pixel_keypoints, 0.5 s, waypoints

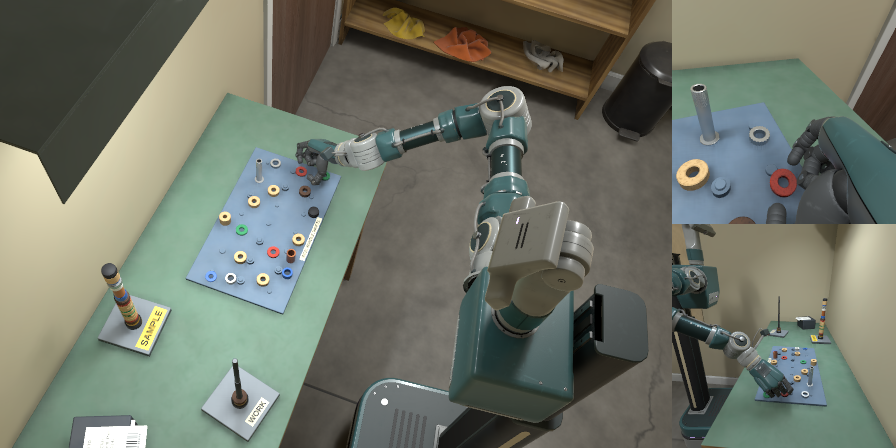R -85 -136 1603, -52 60 61, -47 -80 38, 25, tips 17 19 107, 17 74 108, 6 43 74, -10 40 66, -21 39 59. Camera 1332, 10 -52 -85

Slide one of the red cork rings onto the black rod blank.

R480373517466431519459417517t500500500m500500500r500500500l500500500
